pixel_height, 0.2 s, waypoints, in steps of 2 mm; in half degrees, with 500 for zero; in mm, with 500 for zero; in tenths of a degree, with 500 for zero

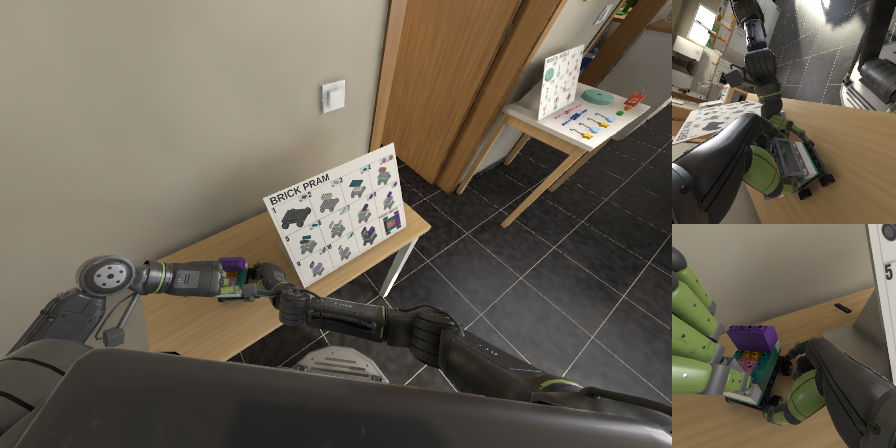R -245 632 250, -73 68 -1, -1 0 100, 52, tips 16 2 124, 16 94 125, 6 43 73, -10 41 65, -21 39 58. L -289 551 203, -2 95 30, -100 -1 -2, 38, tips 15 -11 124, 15 -84 125, 7 -45 63, -10 -43 56, -22 -42 51. Base. Camera 1425, 0 81 59, 100 0 0

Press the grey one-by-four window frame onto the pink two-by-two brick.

R252282395500500499497t499502500i499498500m500500500r500500499l500500499 L222288433501496499485t501482498i502518498m500500500r500500500l501501500 B500500500
